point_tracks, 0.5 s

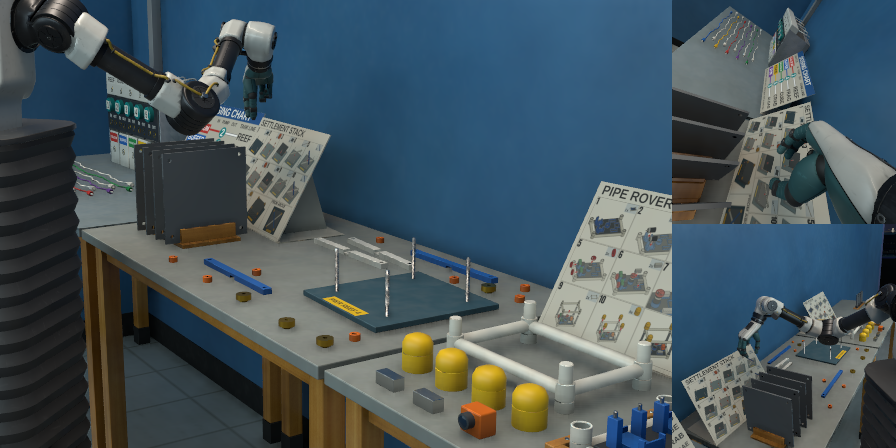R -215 -284 2616, 0 97 22, -17 -22 96, 35, tips 15 22 124, 23 72 126, 6 72 126, -10 40 66, -22 39 60. Base. Camera 615, 0 -98 -22
0: (250.5, 65.2, 2.590)
1: (252.1, 113.6, 2.590)
2: (250.3, 111.1, 2.643)
3: (0.015, 0.022, 0.124)
4: (0.023, 0.072, 0.126)
5: (0.006, 0.072, 0.126)
6: (-0.010, 0.040, 0.066)
7: (-0.022, 0.039, 0.060)
base: (0.000, 0.000, 0.000)

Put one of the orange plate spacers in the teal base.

0: (250.4, 65.1, 2.590)
1: (252.0, 113.5, 2.590)
2: (250.2, 111.0, 2.644)
3: (0.015, 0.021, 0.124)
4: (0.023, 0.073, 0.126)
7: (-0.021, 0.039, 0.060)
base: (-0.099, -0.039, -0.042)
